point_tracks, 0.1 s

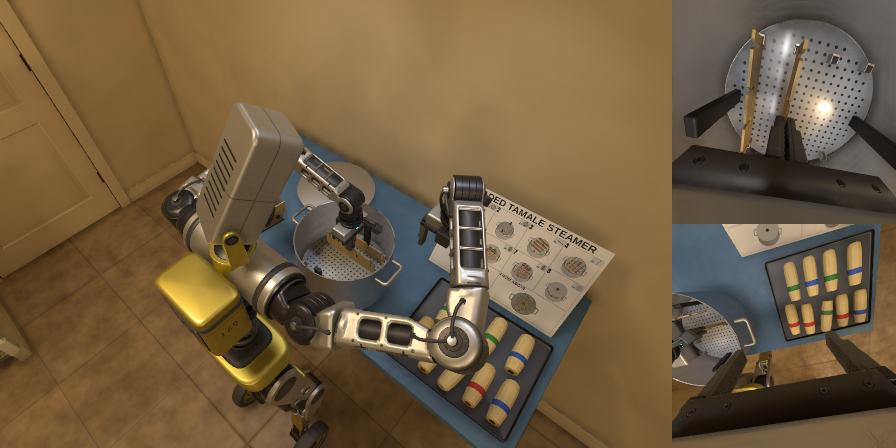R 253 69 919, 2 63 77, 75 51 -43, 110. L 44 68 1225, 2 64 77, -67 58 -47, 3. Base. Camera 1109, -2 -64 -77
0: (454.3, 219.5, 0.826)
1: (419.8, 237.7, 0.947)
2: (467.8, 267.8, 0.891)
10: (349.6, 220.0, 1.132)
11: (346.9, 246.9, 1.220)
12: (351.6, 242.5, 1.230)
base: (0.000, 0.000, 0.000)

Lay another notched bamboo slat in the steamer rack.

10: (349.6, 222.2, 1.140)
11: (347.1, 248.5, 1.228)
12: (351.3, 244.6, 1.237)
